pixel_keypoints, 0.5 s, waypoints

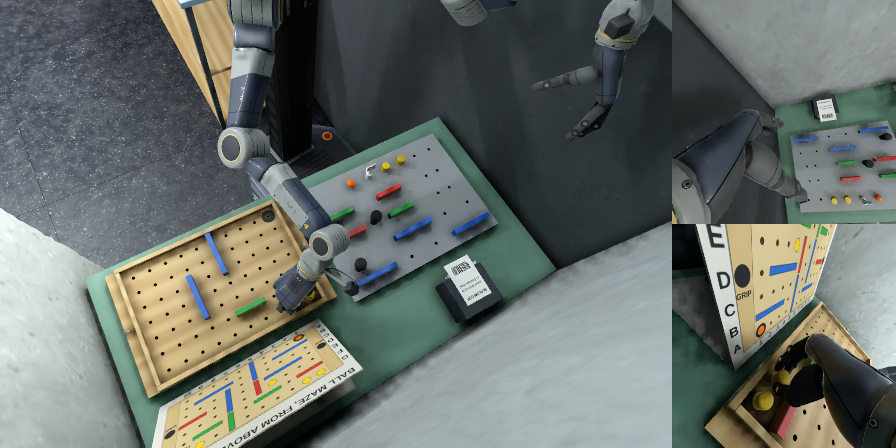R -99 194 979, -7 36 93, -71 63 -30, 15, tips 14 31 124, 24 59 125, 6 62 125, -10 43 56, -22 42 51. L 422 -217 746, -49 28 83, -64 -76 -13, 96, tips 15 12 123, 21 -106 124, 4 -106 125, -13 -107 122, -28 -104 102. Base. Camera 1035, 8 -38 -92

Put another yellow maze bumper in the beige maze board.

R459600507463610504457619509t500512497i499495499m501494498r500500500l500500500 L786274500700294500735365500 B500500500
